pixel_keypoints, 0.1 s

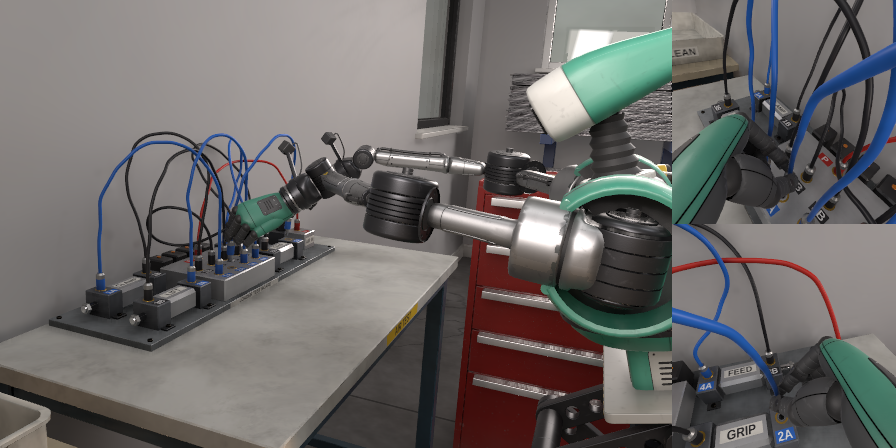R -109 -30 1462, -54 81 -22, -60 -19 78, 0, tips 16 40 125, 16 55 127, 7 45 63, -10 43 56, -22 42 51. L -207 25 1203, -54 59 59, 68 -10 73, 0, tips 15 -38 125, 16 -56 127, 7 -44 68, -10 -41 61, -22 -40 55. Base. Camera 413, 5 -98 -21

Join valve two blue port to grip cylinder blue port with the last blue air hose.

R483423500458482500454480500t503534483i507465481m500500501r500500500l501499500 L426465498403518500393521496t501491497i502511496m500500500r500500500l501500500
